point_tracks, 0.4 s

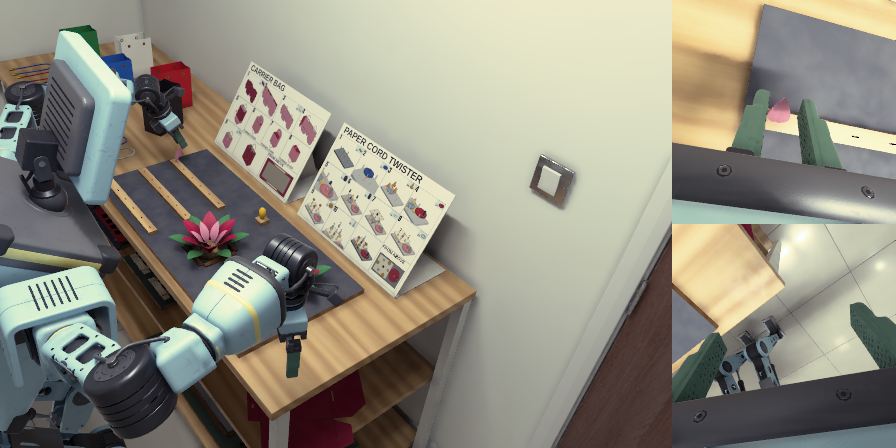R -92 223 1104, -8 79 61, 25 61 -75, 110. L -481 -255 1857, 25 58 77, 63 51 -59, 27. Base. Camera 1062, 9 -79 -61
0: (287.1, 297.7, 1.031)
1: (278.4, 318.6, 1.153)
2: (291.7, 372.4, 1.055)
10: (161.0, 112.3, 1.764)
11: (183.0, 143.8, 1.844)
12: (175.8, 137.3, 1.871)
base: (0.000, 0.000, 0.000)

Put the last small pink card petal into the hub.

10: (161.6, 116.6, 1.772)
11: (183.5, 147.7, 1.852)
12: (176.2, 141.2, 1.879)
